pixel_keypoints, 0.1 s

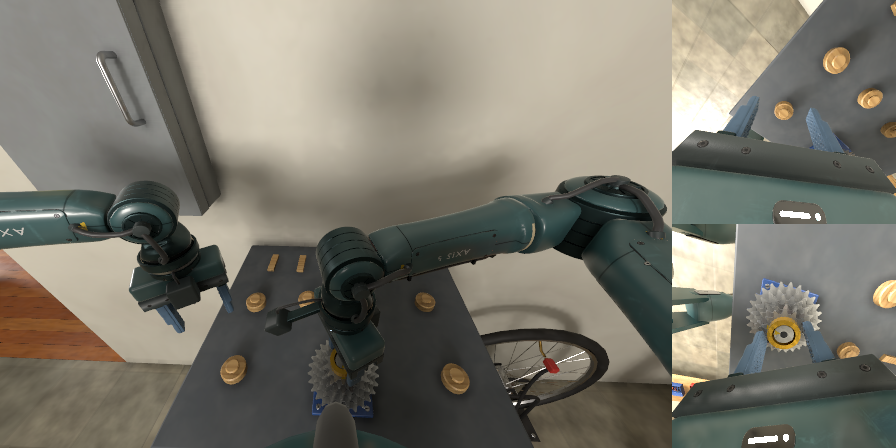R 13 211 368, 0 82 58, -45 -52 73, 52. L -227 155 403, 0 81 58, 88 -28 39, 67. Base. Head 0 35. Camera 476, 0 -81 -58

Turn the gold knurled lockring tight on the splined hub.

R509630500522732500494668500 B500500500 E500500
